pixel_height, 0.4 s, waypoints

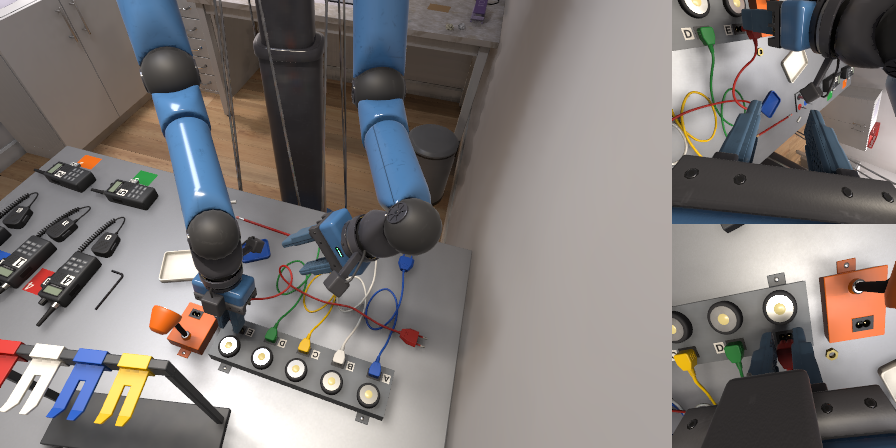R -197 677 310, -6 98 -17, -95 0 32, 20. L -60 537 368, -72 64 25, -49 -73 48, 47. Base. Camera 760, 0 78 63, 100 0 0

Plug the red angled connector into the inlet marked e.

R233324068499500500480 L299253223500500500500 B500500500
